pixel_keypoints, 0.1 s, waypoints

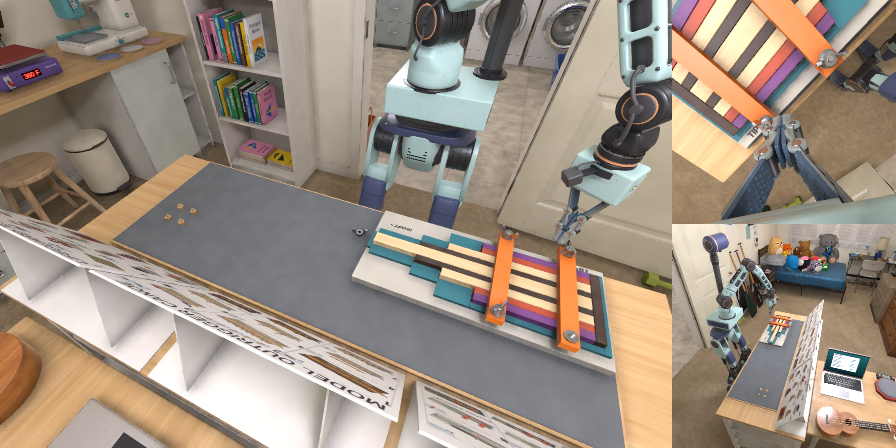R 476 21 689, 1 72 70, -54 -58 60, 0. Base. Camera 610, -1 -71 -71

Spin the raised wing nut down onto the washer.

R787462463756534469746525468 B500500500
